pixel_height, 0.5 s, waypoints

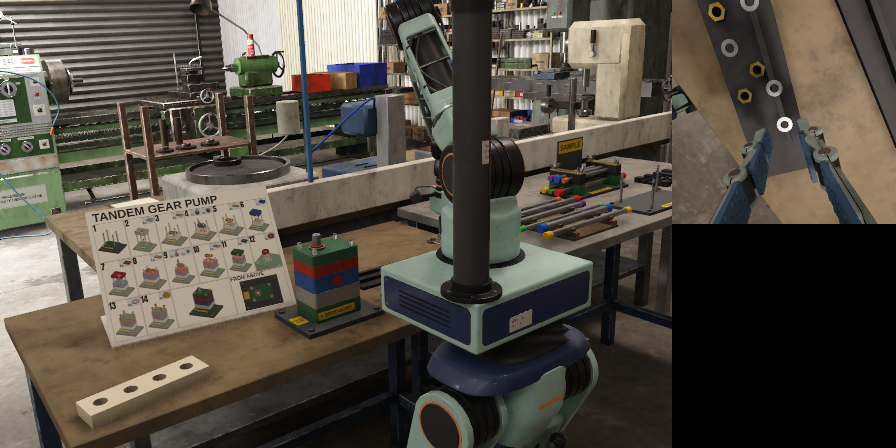R 247 540 1512, 0 100 -1, -33 1 94, 31. Base. Camera 608, -1 27 96, 100 5 0

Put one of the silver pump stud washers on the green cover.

R447274033501500500494 B500500500
